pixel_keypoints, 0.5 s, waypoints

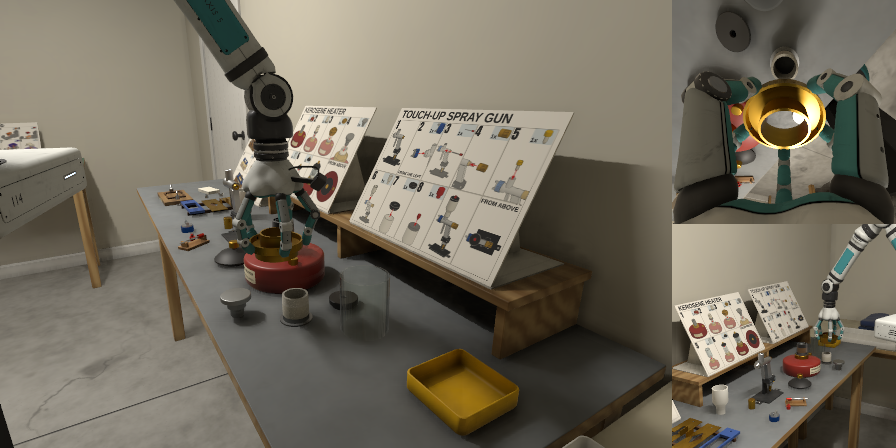R -111 28 751, 1 95 30, -100 3 -8, 90, tips 0 -53 146, 52 -17 146, 32 43 146, -31 43 146, -50 -16 146. Camera 402, -1 -95 -30

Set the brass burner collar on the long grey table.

R432521363465627356408623382t500522494i468509491m481473491r518475492l531508491
